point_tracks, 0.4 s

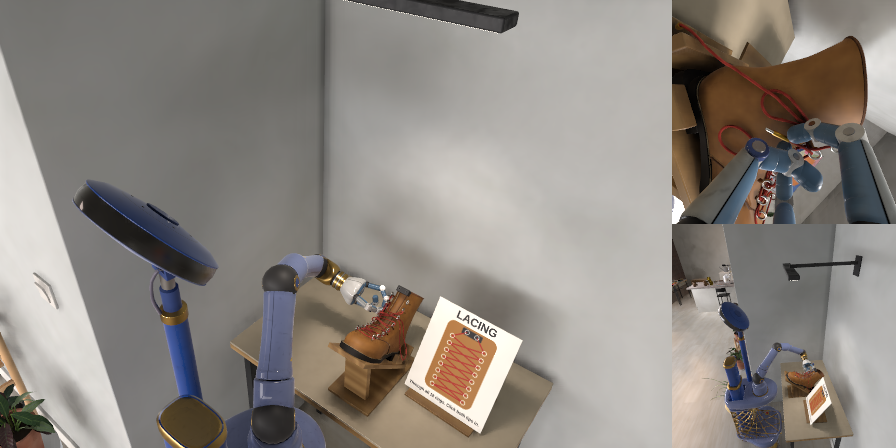R 147 266 1687, 82 53 -22, 26 -68 -68, 19, tips 0 27 98, 11 7 132, -11 7 133. Base. Camera 2174, 2 -82 -57
0: (350.8, 287.8, 1.713)
1: (381.0, 313.2, 1.700)
2: (385.1, 305.8, 1.673)
3: (0.000, 0.027, 0.098)
4: (0.011, 0.007, 0.132)
5: (-0.011, 0.007, 0.133)
base: (0.000, 0.000, 0.000)

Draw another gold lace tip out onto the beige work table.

0: (351.7, 288.3, 1.712)
1: (381.9, 313.7, 1.699)
2: (386.0, 306.3, 1.672)
3: (0.000, 0.027, 0.100)
4: (0.012, 0.006, 0.133)
5: (-0.011, 0.006, 0.133)
